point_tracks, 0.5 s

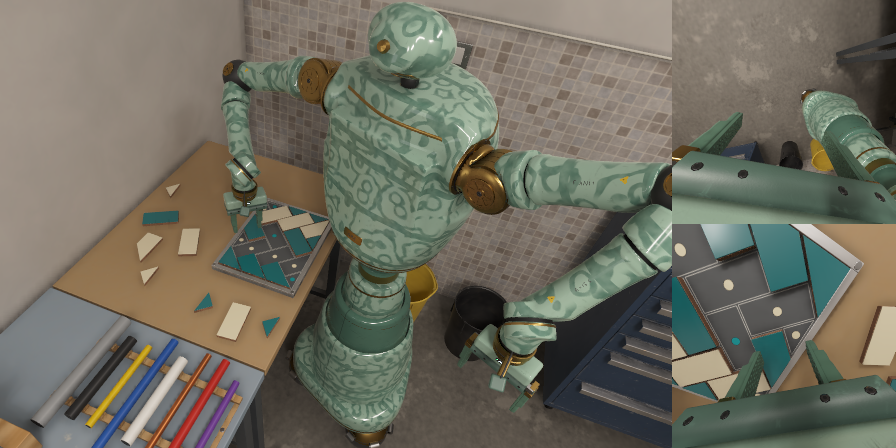R -260 4 1334, -9 72 69, -93 20 -32, 59. L 297 308 889, -9 72 69, -68 -55 48, 110. Base. Camera 1808, 8 -72 -69
0: (244.0, 193.3, 1.251)
1: (259.5, 221.8, 1.347)
2: (232.6, 227.2, 1.321)
10: (509.3, 349.0, 0.806)
11: (460.4, 358.3, 0.920)
12: (516.9, 406.1, 0.857)
base: (0.000, 0.000, 0.000)

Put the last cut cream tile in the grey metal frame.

0: (199.0, 192.6, 1.233)
1: (218.2, 224.5, 1.320)
2: (190.1, 223.8, 1.313)
10: (509.2, 349.0, 0.805)
11: (460.3, 358.3, 0.920)
12: (516.8, 406.1, 0.857)
base: (0.000, 0.000, 0.001)
